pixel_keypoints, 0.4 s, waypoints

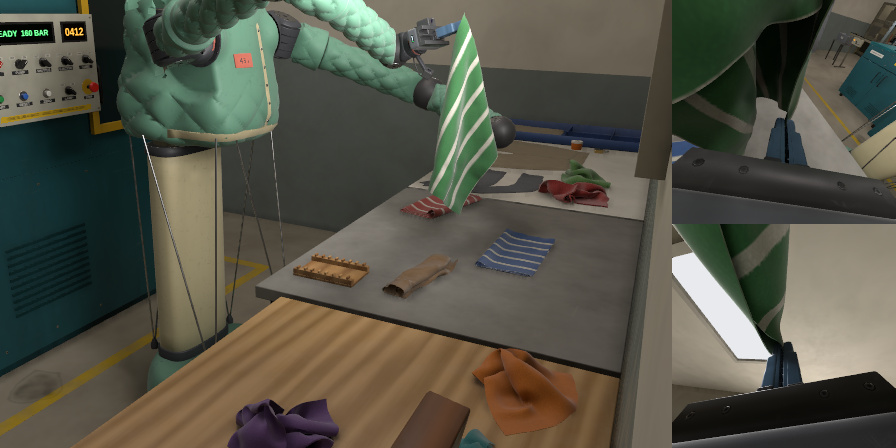R 301 -476 1534, 73 -12 -68, 65 -20 73, 2. L 294 -140 1667, -74 53 -41, -61 -27 74, 2. Base. Camera 1393, 2 -95 -32

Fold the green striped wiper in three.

R585214501623204501627204497 L632376506604413501608415506 B500500500
